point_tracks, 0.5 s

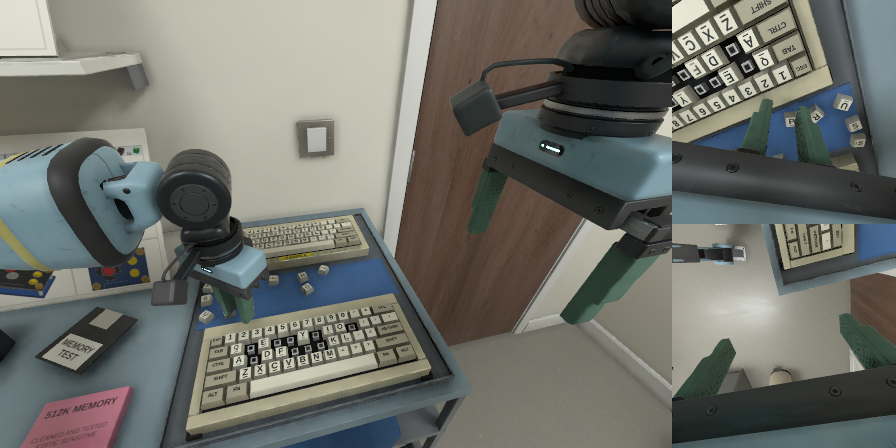R 175 31 252, 0 82 57, -22 -55 80, 110. L -151 132 411, 0 82 57, -91 -23 34, 25. Camera 401, 0 -82 -57
0: (588.0, 125.4, 0.185)
1: (587.2, 312.4, 0.200)
2: (475.5, 219.2, 0.305)
10: (217.4, 248.9, 0.342)
11: (225.9, 303.8, 0.418)
12: (248.9, 313.8, 0.403)

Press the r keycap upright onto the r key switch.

0: (588.0, 125.7, 0.185)
1: (587.2, 312.7, 0.200)
2: (475.5, 219.4, 0.305)
10: (204.1, 242.7, 0.376)
11: (220.3, 290.4, 0.459)
12: (229.0, 307.8, 0.430)
